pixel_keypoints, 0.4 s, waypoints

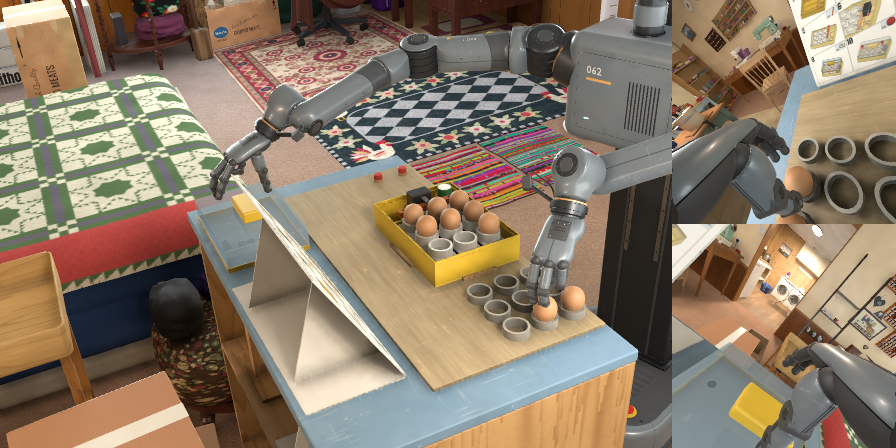R -214 -78 1733, -8 89 45, -92 12 -38, 96, tips 17 -13 122, 29 106 123, 6 107 125, -13 40 67. L 380 115 1374, 9 85 51, 49 -49 72, 53, tips 17 -12 124, 27 -81 125, 6 -82 125, -13 -40 66. Base. Camera 1704, -9 -85 -51

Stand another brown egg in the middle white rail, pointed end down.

R408375500t500500500i500500500m500500500r500500500 L709527510710594508701625511t500498500i500501500m500502500r500500500 B500500500
